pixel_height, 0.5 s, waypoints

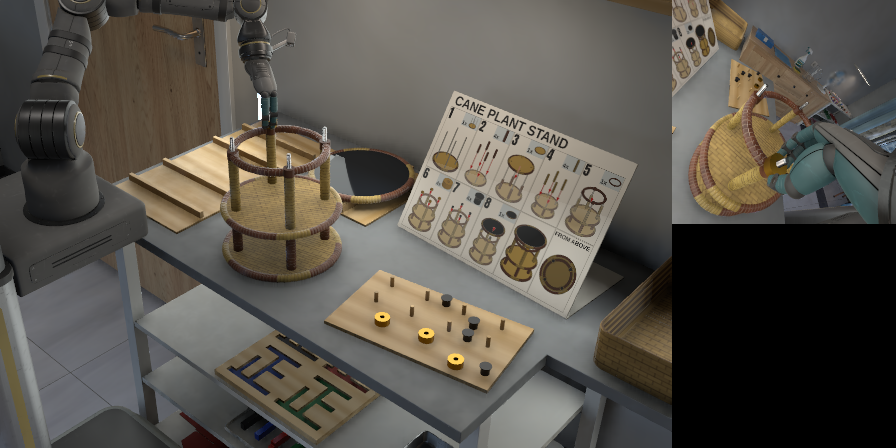R -126 761 1579, 0 100 0, 20 0 -98, 19, tips 11 25 104, 17 59 105, 3 54 104. Base. Camera 1005, 0 53 84, 100 -1 0

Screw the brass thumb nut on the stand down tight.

R268119243500550501485t509522491i499488497m500496498 B500500500
